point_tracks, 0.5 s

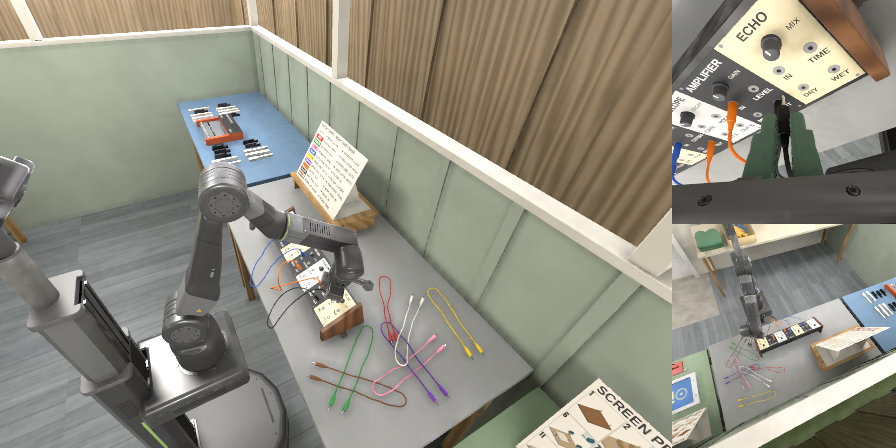R -23 224 1067, -26 52 81, -17 80 -57, 10. Base. Camera 1012, 2 -76 -65
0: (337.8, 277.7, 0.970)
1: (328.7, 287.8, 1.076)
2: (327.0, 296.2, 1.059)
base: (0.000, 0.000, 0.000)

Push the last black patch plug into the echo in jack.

0: (339.7, 281.2, 0.986)
1: (330.5, 292.1, 1.089)
2: (329.4, 297.8, 1.078)
